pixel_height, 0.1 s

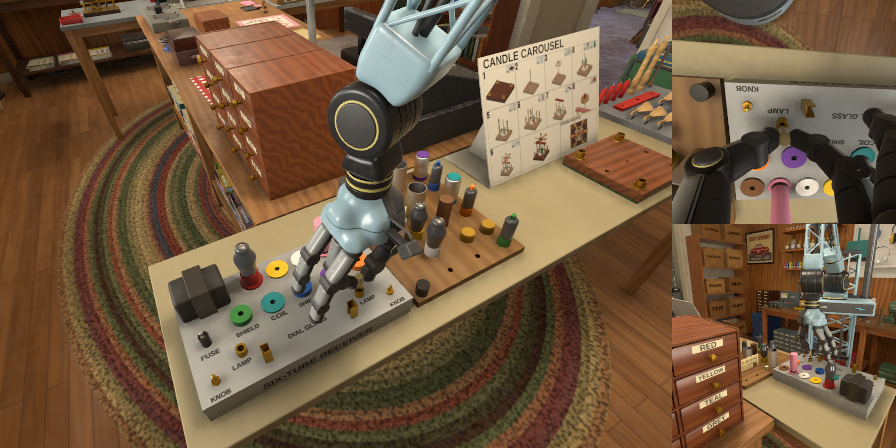R 22 461 377, -6 100 -2, -87 -6 -49, 7, tips 0 -16 174, 30 94 177, 0 14 178, -30 95 176. Camera 560, -2 68 73, 100 3 0

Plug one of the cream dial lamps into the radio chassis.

R359275096500500500493t500533480i500500500m500448462r500500500
